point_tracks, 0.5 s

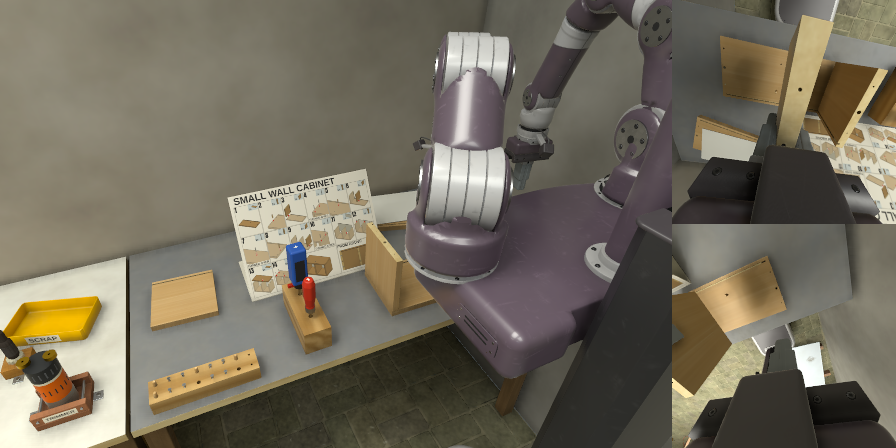R 470 -104 1076, 2 83 56, 98 -12 15, 0. L 264 -56 1102, 1 82 57, -93 21 -30, 22. Base. Camera 1659, -2 -82 -57
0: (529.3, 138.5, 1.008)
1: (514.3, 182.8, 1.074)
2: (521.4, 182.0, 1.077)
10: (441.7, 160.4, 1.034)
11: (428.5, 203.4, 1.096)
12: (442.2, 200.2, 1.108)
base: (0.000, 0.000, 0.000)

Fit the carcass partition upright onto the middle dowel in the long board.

0: (529.3, 138.5, 1.008)
1: (514.3, 182.9, 1.074)
2: (521.4, 182.0, 1.077)
10: (449.2, 184.2, 1.099)
11: (439.8, 222.5, 1.165)
12: (445.9, 221.0, 1.171)
